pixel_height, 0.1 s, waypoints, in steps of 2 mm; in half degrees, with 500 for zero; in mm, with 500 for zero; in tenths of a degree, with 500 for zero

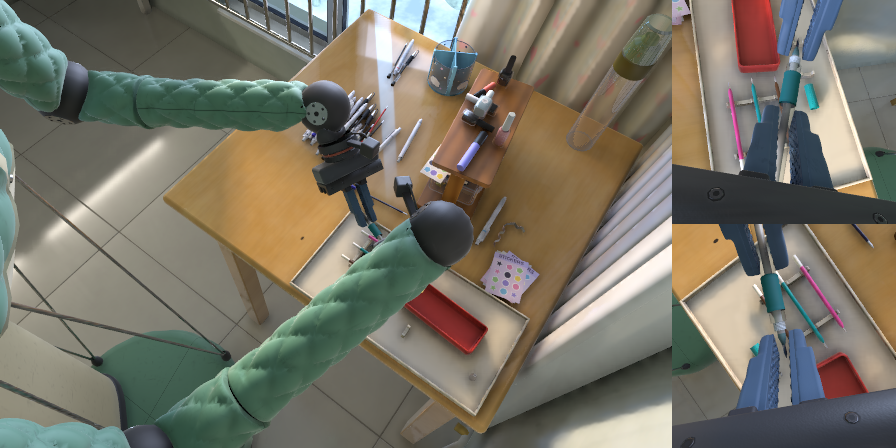R 104 773 383, -21 91 35, 86 0 51, 10. L 66 778 447, 36 71 -61, -86 0 -52, 11. Base. Camera 1682, 1 87 49, 100 -2 0

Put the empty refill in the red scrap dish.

R388247454500499500497 L365216452500500500489 B500500500
